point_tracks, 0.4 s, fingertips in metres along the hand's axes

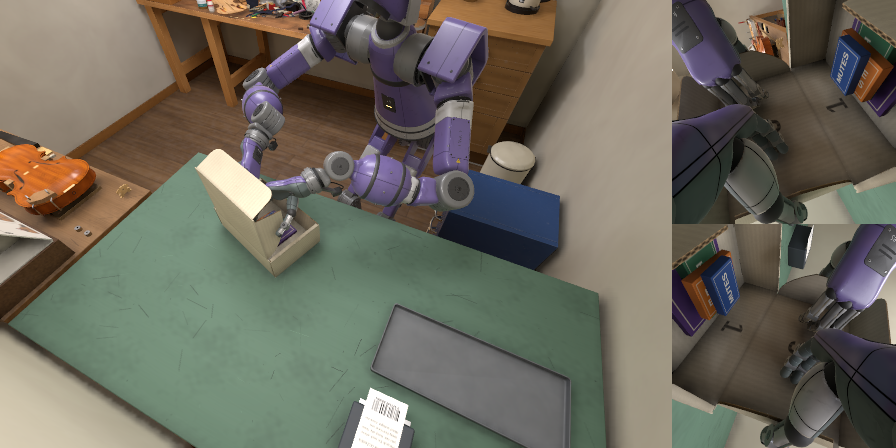R -289 -93 803, -82 57 5, 47 71 -53, 61, tips 15 9 124, 21 84 125, 4 85 125, -13 85 121. L -165 3 732, -41 89 -19, 90 36 -26, 60, tips 15 -9 124, 21 -84 125, 4 -84 125, -13 -85 121. Base. Camera 747, 0 -60 -80
0: (261.2, 160.4, 0.797)
1: (219.9, 177.6, 0.824)
2: (228.4, 197.6, 0.781)
3 thumb: (0.015, 0.009, 0.124)
4 index: (0.021, 0.084, 0.125)
5 middle: (0.004, 0.085, 0.125)
6 ring: (-0.013, 0.085, 0.121)
10: (287.5, 180.6, 0.754)
11: (279.6, 230.5, 0.721)
12: (251.2, 218.4, 0.742)
13 thumb: (0.015, -0.009, 0.124)
14 index: (0.021, -0.084, 0.125)
15 middle: (0.004, -0.084, 0.125)
16 ring: (-0.013, -0.085, 0.121)
base: (0.000, 0.000, 0.000)

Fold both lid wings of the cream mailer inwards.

0: (254.6, 142.7, 0.825)
1: (217.2, 162.1, 0.859)
2: (225.5, 180.2, 0.817)
5 middle: (0.004, 0.084, 0.124)
10: (311.0, 185.1, 0.732)
11: (303.9, 237.5, 0.708)
12: (275.3, 224.9, 0.729)
13 thumb: (0.015, -0.010, 0.124)
16 ring: (-0.012, -0.085, 0.121)
